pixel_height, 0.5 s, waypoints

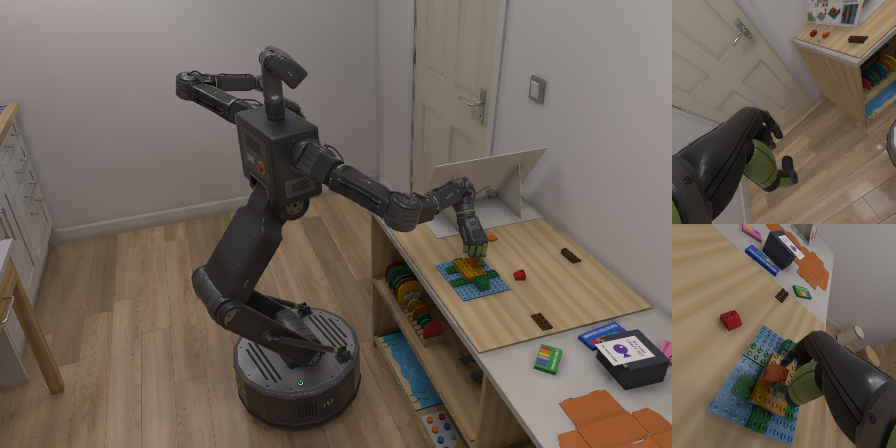R 391 1043 1462, 0 100 2, 30 2 -95, 16, tips 16 25 124, 15 66 125, 7 45 63, -10 43 56, -22 42 51. L -221 887 2215, 1 100 1, -99 1 -14, 18, tips 17 -24 106, 17 -70 108, 7 -44 74, -10 -40 66, -21 -39 59. Base. Camera 1118, -2 52 85, 100 5 0

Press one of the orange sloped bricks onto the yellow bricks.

R474258068498495499485t501518495i503481494m500499501r500500500l500500500 L292127231500501500501t500500501i500500500m500500500r500500500l500500499 B500500500
